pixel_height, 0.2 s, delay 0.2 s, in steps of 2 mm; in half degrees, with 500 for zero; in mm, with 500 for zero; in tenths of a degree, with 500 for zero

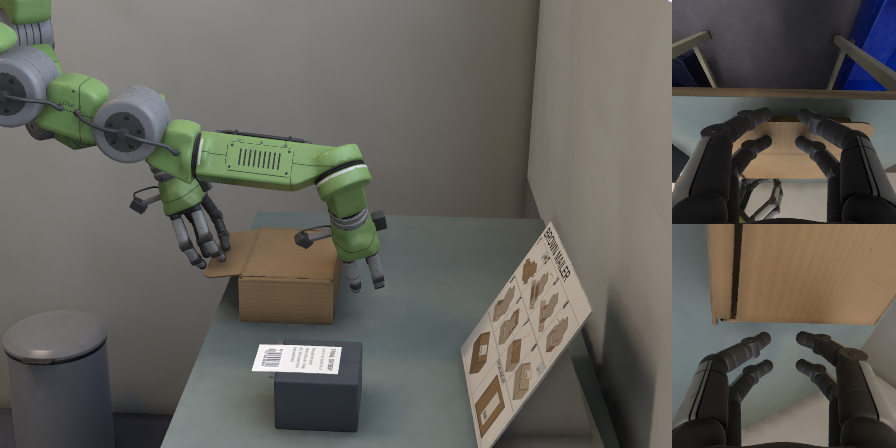R 47 673 1564, 16 84 51, -23 -47 85, 27, tips 19 -22 147, 18 22 146, -18 22 146, -18 -22 147. L -205 659 1616, 40 92 -1, 7 -1 100, 28, tips 19 22 146, 18 -22 147, -18 -22 146, -18 22 146. Base. Camera 1519, 0 35 94, 100 0 0

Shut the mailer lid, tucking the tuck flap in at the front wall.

R355271421500500499501t500499500i500501500m500500500r500499499 L220263419496501448501t500501500i500500500m500498500r500500500 B500500500
